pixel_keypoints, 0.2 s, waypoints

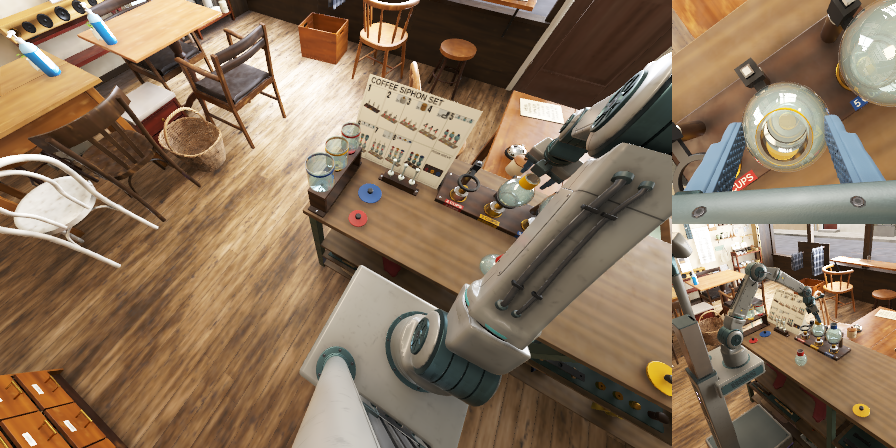R 597 -141 671, 32 26 91, 48 79 -39, 60. Base. Camera 1521, 0 -45 -89

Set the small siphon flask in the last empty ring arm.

R732389444693410455717439453
